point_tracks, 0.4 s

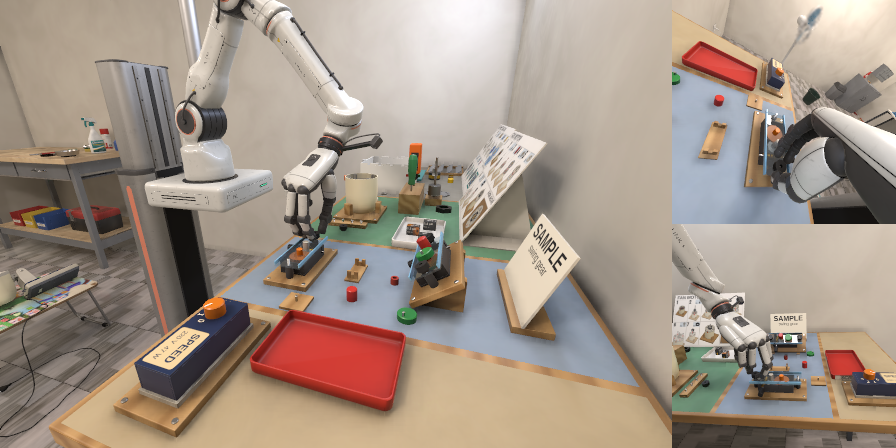R -51 14 753, 2 94 35, -71 26 -65, 23, tips 21 44 176, 34 88 178, 9 89 178, -14 58 83, -31 58 75. Base. Camera 340, -3 -94 -34
0: (311.7, 180.4, 0.710)
1: (320.6, 226.1, 0.767)
2: (307.4, 231.0, 0.738)
3: (0.021, 0.044, 0.176)
4: (0.034, 0.088, 0.178)
5: (0.009, 0.089, 0.178)
6: (-0.014, 0.058, 0.083)
7: (-0.031, 0.058, 0.075)
base: (0.000, 0.000, 0.000)

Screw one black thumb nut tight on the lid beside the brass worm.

0: (311.0, 180.4, 0.713)
1: (314.0, 226.3, 0.769)
2: (313.2, 231.1, 0.738)
3: (0.021, 0.045, 0.176)
4: (0.034, 0.080, 0.178)
5: (0.009, 0.080, 0.178)
6: (-0.014, 0.057, 0.094)
7: (-0.030, 0.055, 0.085)
